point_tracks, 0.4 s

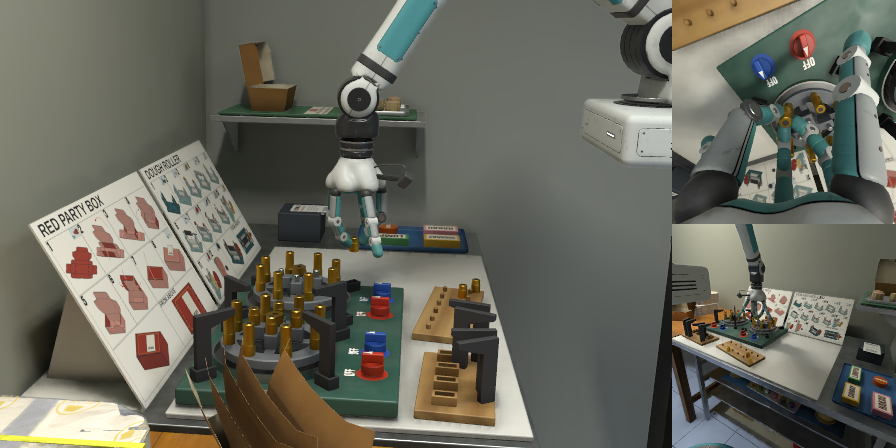R 33 26 1439, -2 97 23, -100 0 -8, 13, tips 0 -14 147, 95 -31 143, 9 12 147, -8 11 146, -100 -33 140. Base. Camera 525, 2 -97 -24
0: (355.0, 171.5, 1.411)
1: (362.5, 237.2, 1.440)
2: (344.4, 237.2, 1.438)
3: (0.000, -0.014, 0.147)
4: (0.095, -0.031, 0.143)
5: (0.009, 0.012, 0.147)
6: (-0.008, 0.011, 0.146)
7: (-0.100, -0.033, 0.140)
base: (0.000, 0.000, 0.000)

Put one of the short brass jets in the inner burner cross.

0: (305.9, 166.0, 1.427)
1: (310.8, 231.1, 1.456)
2: (299.8, 231.0, 1.455)
3: (0.000, -0.005, 0.142)
4: (0.100, -0.032, 0.140)
5: (0.005, 0.005, 0.142)
6: (-0.003, 0.004, 0.142)
